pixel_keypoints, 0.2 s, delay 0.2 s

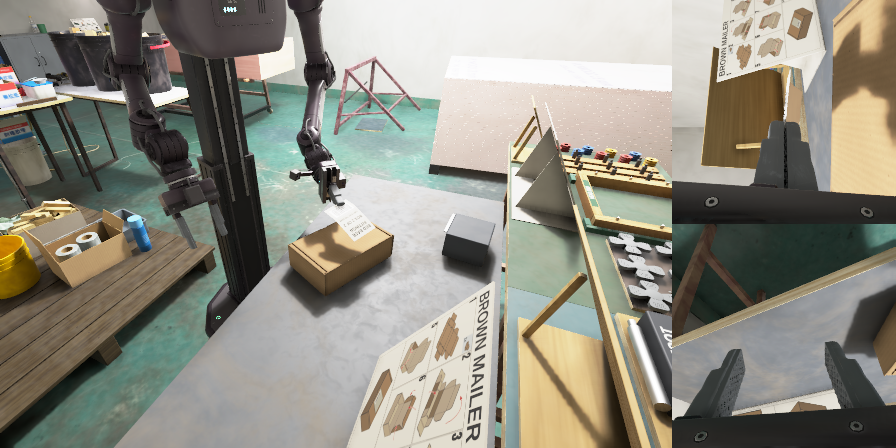R -288 29 761, 34 92 19, 71 -39 58, 63. L 10 -53 879, 31 66 -69, -4 73 68, 0. Base. Camera 605, 0 -83 -56

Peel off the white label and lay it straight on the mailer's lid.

R349443500 L479433500489475493490469499 B500500500
